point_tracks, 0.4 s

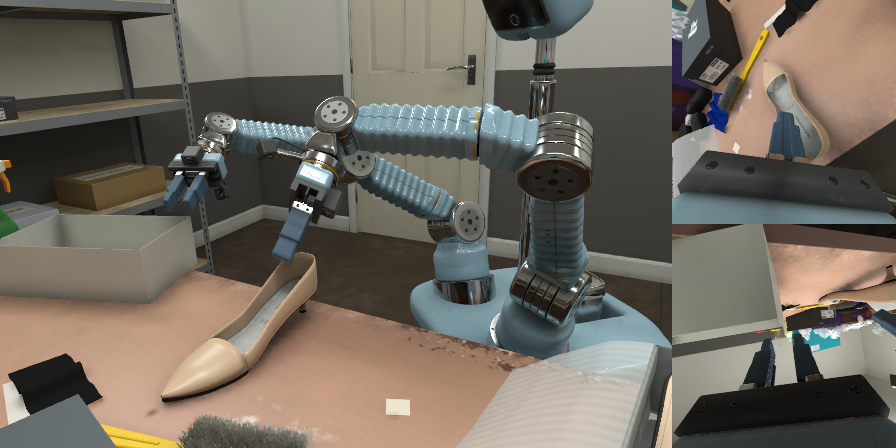R -281 -39 904, -14 68 -72, 98 2 -18, 27. L -73 39 710, -36 86 -35, -11 34 93, 0. Camera 370, -5 -95 -32
0: (201.3, 162.3, 0.991)
1: (166.8, 201.3, 0.908)
2: (191.2, 201.5, 0.900)
10: (314.9, 180.2, 0.753)
11: (283.1, 252.8, 0.719)
12: (283.2, 248.7, 0.701)

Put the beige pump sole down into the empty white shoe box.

0: (200.2, 162.5, 0.989)
1: (165.1, 201.4, 0.907)
2: (189.4, 201.7, 0.898)
10: (314.8, 180.3, 0.753)
11: (288.1, 254.3, 0.716)
12: (278.3, 247.5, 0.704)
